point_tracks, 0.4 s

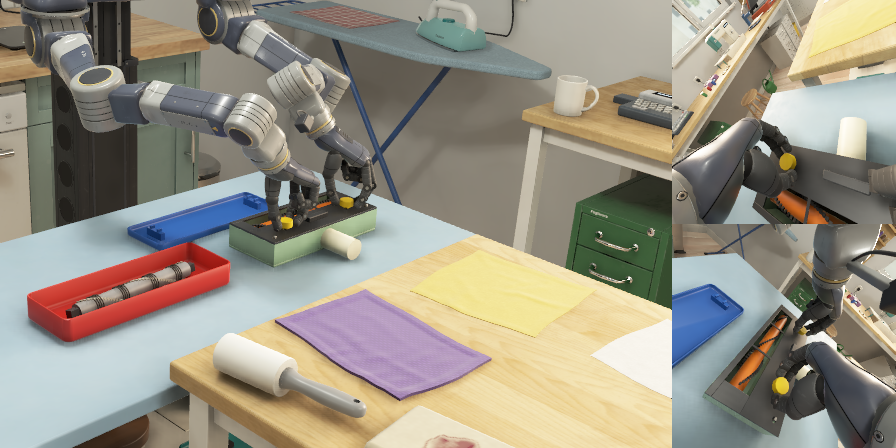R -88 -7 1828, -7 92 39, 64 -26 72, 23, tips 15 28 125, 24 66 126, 6 66 125, -10 40 66, -22 39 60. L 20 -46 1940, -6 92 39, -100 -6 -2, 25, tips 15 -27 124, 24 -67 125, 6 -66 125, -10 -40 66, -21 -39 60. Base. Camera 768, 7 -92 -38
0: (287.9, 154.3, 1.782)
1: (276.1, 222.3, 1.813)
2: (292.8, 216.0, 1.844)
3: (0.015, 0.028, 0.125)
4: (0.024, 0.066, 0.126)
5: (0.006, 0.066, 0.125)
6: (-0.010, 0.040, 0.066)
7: (-0.022, 0.039, 0.060)
10: (350.2, 136.8, 1.893)
11: (333.7, 197.5, 1.939)
12: (357.7, 199.0, 1.940)
13: (0.015, -0.027, 0.124)
14: (0.024, -0.067, 0.125)
15: (0.006, -0.066, 0.125)
16: (-0.010, -0.040, 0.066)
17: (-0.021, -0.039, 0.060)
base: (0.000, 0.000, 0.000)

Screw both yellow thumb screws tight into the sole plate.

0: (288.0, 154.3, 1.783)
1: (279.4, 220.8, 1.820)
2: (289.6, 217.2, 1.838)
3: (0.015, 0.031, 0.123)
4: (0.024, 0.060, 0.126)
5: (0.006, 0.061, 0.125)
7: (-0.021, 0.039, 0.060)
10: (350.2, 136.7, 1.894)
11: (334.9, 197.3, 1.940)
12: (356.5, 198.9, 1.940)
13: (0.015, -0.026, 0.124)
14: (0.024, -0.061, 0.125)
15: (0.006, -0.062, 0.125)
